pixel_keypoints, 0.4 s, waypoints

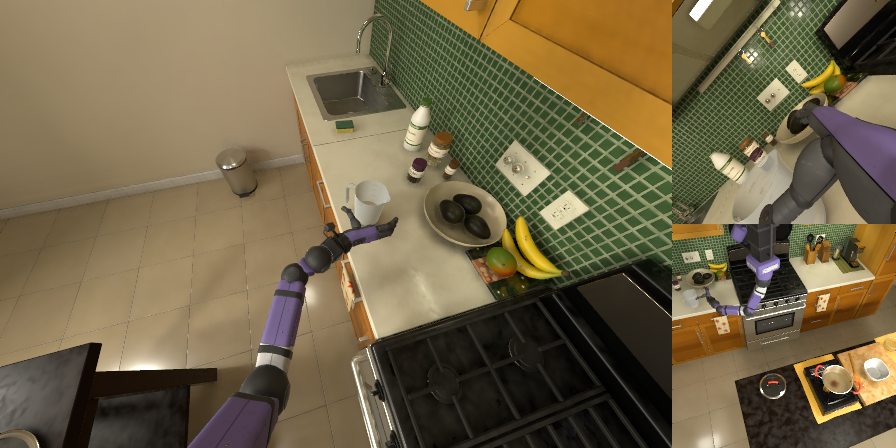R 111 -42 723, 24 -76 60, 97 21 -13, 93, tips 14 -37 105, 21 130 99, 4 132 103, -13 133 100, -32 124 76. Base. Head 55 58. Camera 1673, 0 -53 -85

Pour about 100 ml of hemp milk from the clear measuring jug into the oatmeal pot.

R526533553t500500500i500500500m500501500r500500500l500500500 B500500500 E500500
